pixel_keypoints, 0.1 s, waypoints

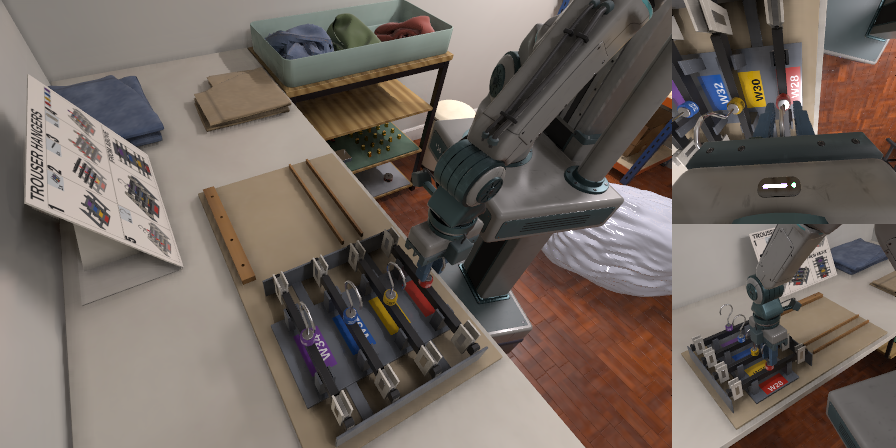R 167 81 645, -3 66 75, 88 -33 34, 26. Base. Camera 647, 4 -66 -75

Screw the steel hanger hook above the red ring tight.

R608495506580569505600554505 B500500500
